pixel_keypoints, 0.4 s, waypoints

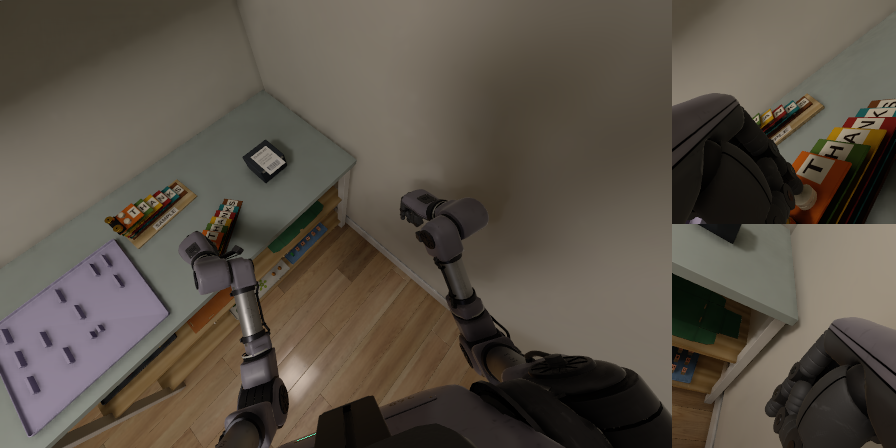R 214 -23 693, 0 36 93, -43 -84 33, 0, tips 21 44 80, 20 48 125, 5 43 75, -11 40 66, -27 37 60. L -412 66 725, -25 12 96, 69 72 9, 0, tips 21 -44 81, 20 -46 124, 5 -43 74, -11 -40 66, -27 -37 59. Base. Head -17 69. Camera 784, 0 -36 -93

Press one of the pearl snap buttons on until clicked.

R581460499t500500500i499499500m500500500r500500500l500500500 L363528524t500500500i500498501m500500500r500500500l500500501 B500500500 E501500
